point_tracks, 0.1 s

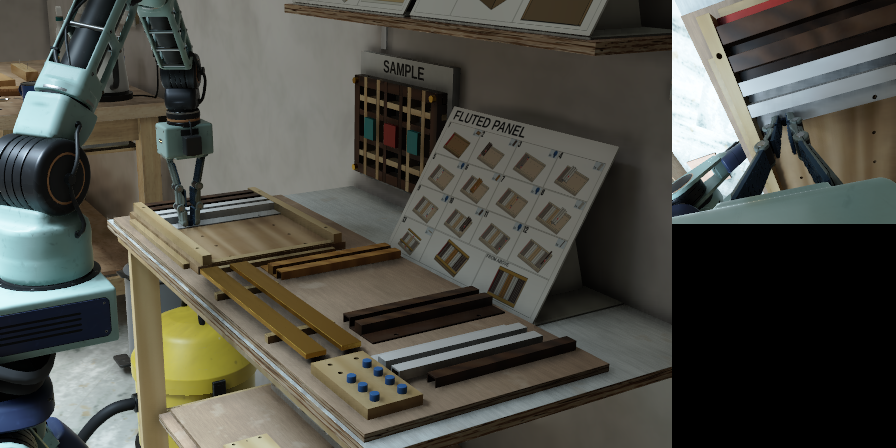R -288 -18 1811, 1 96 29, 88 -15 46, 10. Base. Camera 1418, 0 -96 -29
0: (184.6, 153.7, 1.775)
1: (180.6, 214.8, 1.804)
2: (195.4, 212.5, 1.818)
base: (0.000, 0.000, 0.000)

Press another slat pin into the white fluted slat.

0: (184.5, 152.2, 1.774)
1: (183.1, 213.0, 1.805)
2: (192.8, 211.5, 1.814)
